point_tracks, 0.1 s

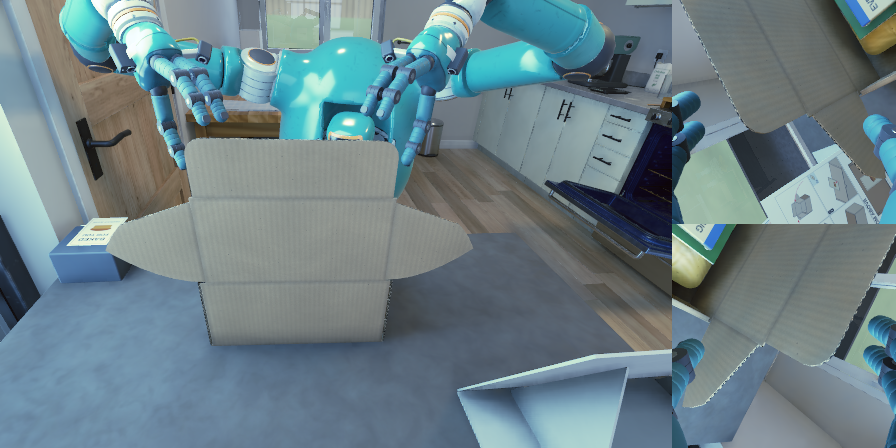R -185 -111 466, 45 89 2, 58 -27 -77, 116, tips 0 -67 145, 12 66 146, -12 66 146. L 80 -121 481, -45 89 -5, 45 28 85, 116, tips 0 67 146, 12 -66 147, -12 -66 147. Base. Camera 498, 4 -86 -50
0: (150.3, 54.4, 0.463)
1: (180.0, 159.1, 0.519)
2: (208.7, 110.8, 0.414)
3: (0.000, -0.067, 0.145)
4: (0.012, 0.066, 0.146)
5: (-0.012, 0.066, 0.146)
10: (433.3, 55.4, 0.488)
11: (408.1, 154.9, 0.539)
12: (376.6, 104.3, 0.423)
13: (0.000, 0.067, 0.146)
14: (0.012, -0.066, 0.147)
15: (-0.012, -0.066, 0.147)
base: (0.000, 0.000, 0.000)

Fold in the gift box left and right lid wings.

0: (152.7, 59.4, 0.463)
1: (182.2, 163.6, 0.518)
2: (211.9, 116.4, 0.414)
10: (431.4, 60.0, 0.487)
11: (406.3, 159.3, 0.538)
12: (373.7, 109.6, 0.423)
13: (0.000, 0.067, 0.145)
15: (-0.012, -0.067, 0.146)
